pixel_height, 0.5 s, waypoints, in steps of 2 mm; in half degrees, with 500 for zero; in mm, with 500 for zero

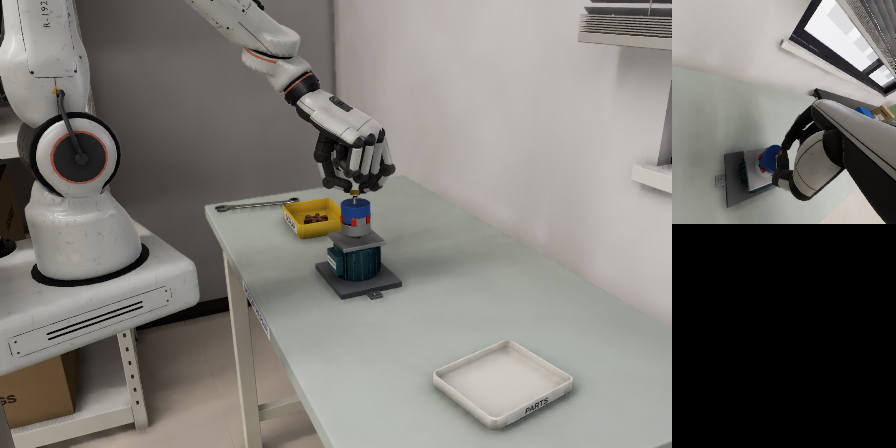R 22 346 1009, 1 100 -1, 95 -1 -32, 2, tips 24 50 155, 26 82 157, 9 64 89, -14 61 79, -31 59 72. Camera 1314, -1 37 93, 100 4 0

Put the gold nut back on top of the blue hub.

R355197481500500500498t501510496i502490495m500500500r500500500l501500500
